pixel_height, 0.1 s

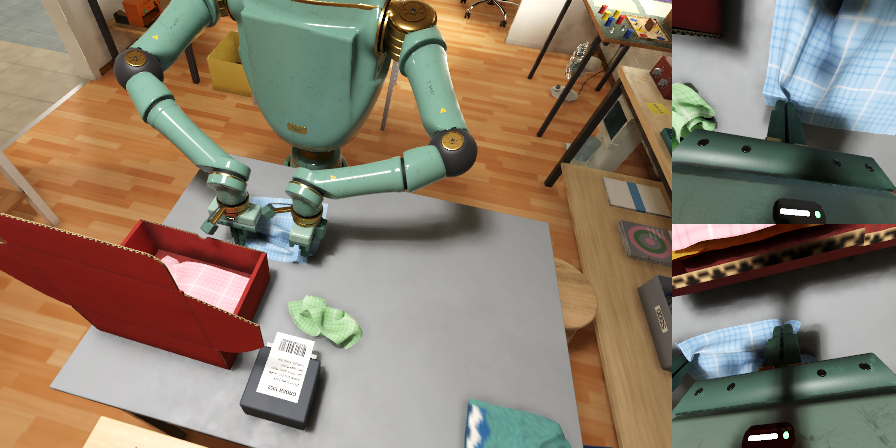R -190 761 535, -2 100 -6, -97 -1 23, 2. L -27 759 510, -2 100 -6, 24 6 97, 2. Base. Camera 784, 5 79 62, 100 -6 0

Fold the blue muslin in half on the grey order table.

R240241016504499499498 L304251017503500499498 B500500500
